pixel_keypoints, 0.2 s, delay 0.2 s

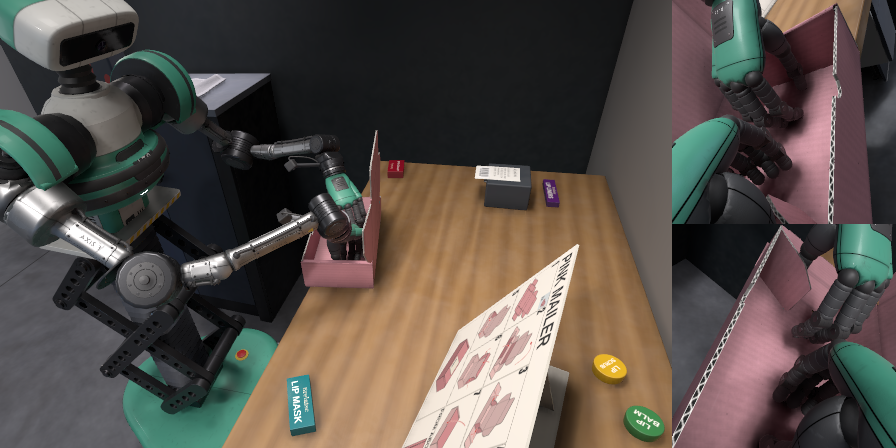R 17 92 978, 8 85 52, 30 -52 80, 31, tips 15 23 124, 21 68 125, 4 71 125, -12 71 122, -27 72 109. L 17 12 1074, 12 86 50, -34 -43 83, 48, tips 15 -15 124, 21 -77 125, 4 -78 125, -13 -78 122, -27 -80 109. Base. Camera 649, -9 -82 -57

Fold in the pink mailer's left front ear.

R504501514502579503510555517t500501500i500526501m498507503r500499500l500500500 L490453480492508480499525485t500497500i500500500m500500500r500500500l500500500 B500500500
